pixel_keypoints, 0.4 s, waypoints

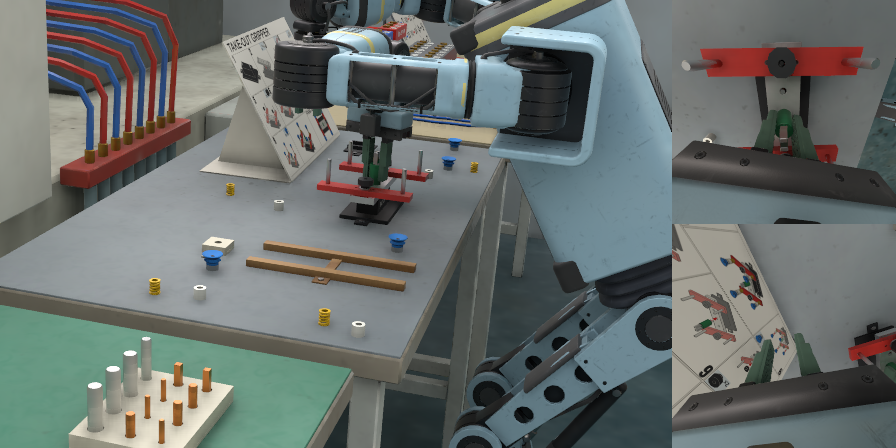R -56 -233 2047, -6 95 32, 90 18 -39, 30. L 72 -93 1850, -6 94 32, 85 22 -47, 21. Base. Camera 581, 6 -94 -32

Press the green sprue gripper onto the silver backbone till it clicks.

R474238500 L544323500546422501532417498 B500500500
